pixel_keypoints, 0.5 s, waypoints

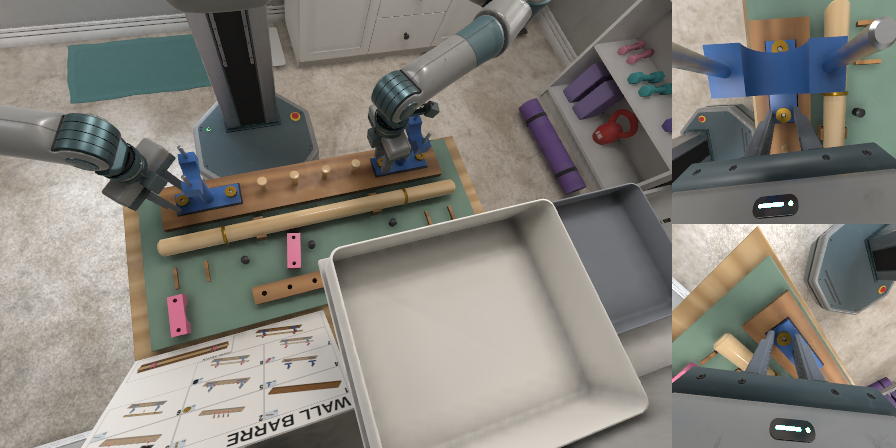R -366 -58 721, 6 26 96, 50 -85 20, 36. L 124 -167 813, 5 25 97, 34 90 -26, 35. Base. Camera 772, 11 -30 -95

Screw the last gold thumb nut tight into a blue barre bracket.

R312431500352475498339449501 L550369500555403508534406492 B500500500
